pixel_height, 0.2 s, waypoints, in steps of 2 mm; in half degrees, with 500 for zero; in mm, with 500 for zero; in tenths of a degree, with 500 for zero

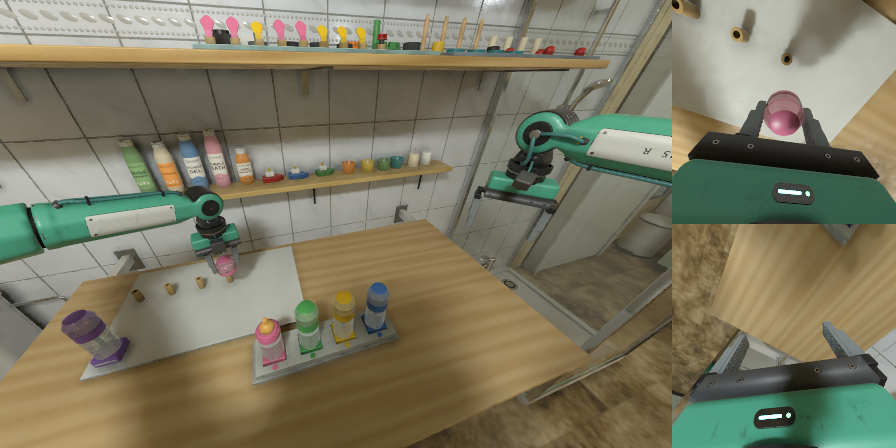R 377 291 426, 0 100 0, -87 0 49, 110. L -326 467 486, -1 100 1, 86 0 52, 53. Base. Camera 1460, 0 55 83, 100 0 0

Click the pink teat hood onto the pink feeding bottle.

R498226584 L229268506499500500490 B500500500
